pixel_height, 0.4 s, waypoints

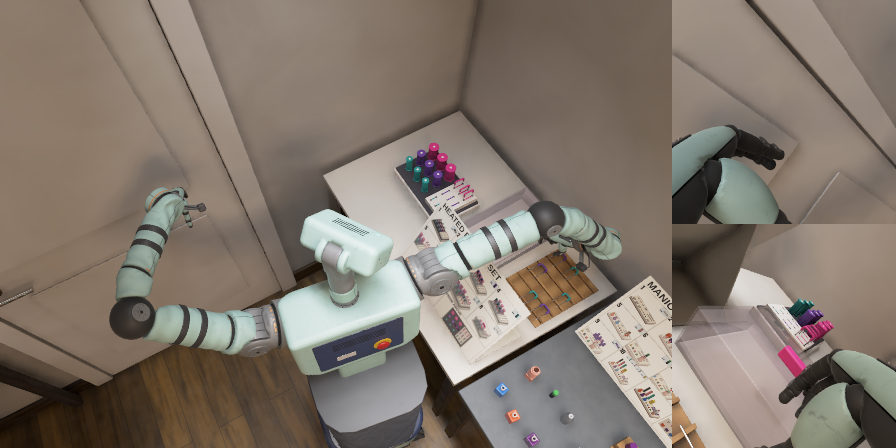R 543 1494 730, -14 99 6, -69 -15 71, 29, tips 12 10 105, 12 67 105, 5 37 62. L -520 1203 746, 0 100 0, 32 0 -95, 81, tips 13 10 103, 18 -89 104, 3 -90 105. Base. Camera 1617, -7 87 49, 100 8 0

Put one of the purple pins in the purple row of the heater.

R547261052478531507499t500500500i500500500m500500500 L186209414 B500500500
